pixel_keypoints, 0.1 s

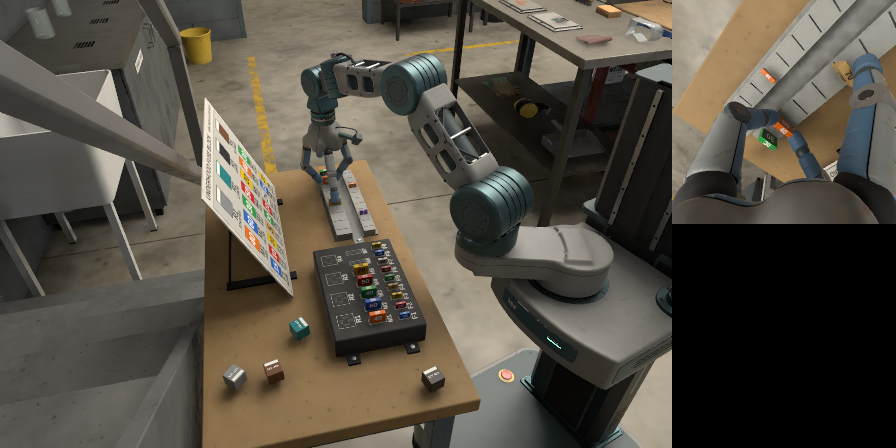R -23 -126 1297, 5 79 62, -98 15 -12, 24, tips 0 -22 156, 111 0 148, 0 20 157, -111 0 148. Base. Camera 745, -5 -78 -62

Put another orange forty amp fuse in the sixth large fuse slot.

R487360494495421494485423495t500522488i493500504m500467479r507500504
